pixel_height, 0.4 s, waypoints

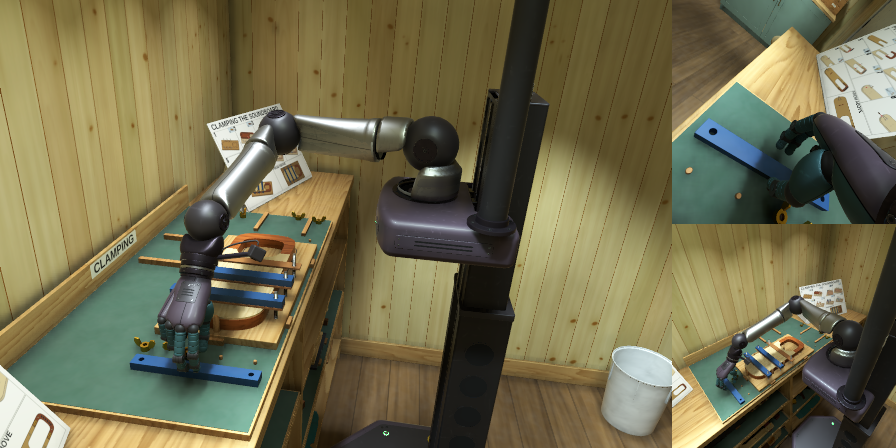R -216 588 735, 0 100 0, -15 0 -99, 38, tips 15 20 124, 24 73 125, 6 74 126, -10 40 66, -22 39 59. Base. Camera 647, 2 41 91, 100 -5 0

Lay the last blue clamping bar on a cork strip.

R198366032500500500501t500500500i500500500m500499500r500500500l500500500
